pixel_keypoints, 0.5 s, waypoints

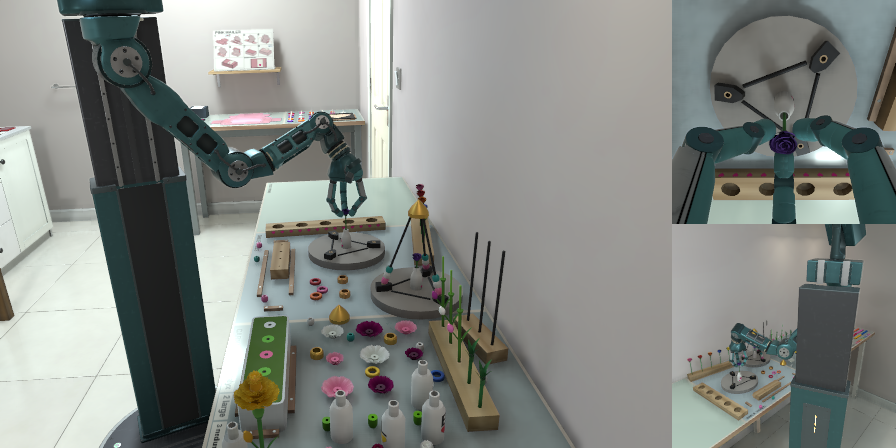R 27 -37 1433, 3 94 35, -92 -12 38, 20, tips 0 -17 152, 15 9 152, -17 10 151. Base. Camera 620, -3 -93 -36

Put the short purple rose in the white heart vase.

R508428506513491508505490504t500502499i497498498m503499498 B500500500
